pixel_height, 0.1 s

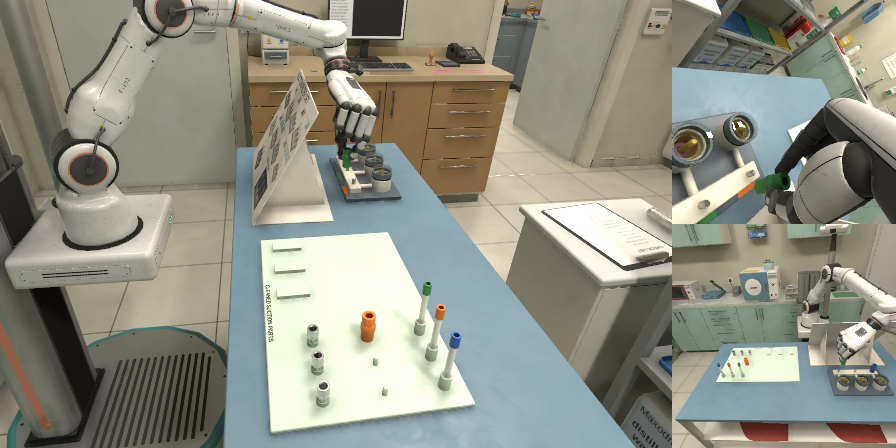R 46 424 1066, -18 96 -22, 64 -5 -76, 7, tips 21 46 176, 23 83 178, 9 64 89, -14 61 80, -31 59 72. Base. Camera 541, 2 52 86, 100 -4 0

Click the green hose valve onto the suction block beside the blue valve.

R345147109501500501493t502512497i502489497m500500500r500500500l501500500 B500500500
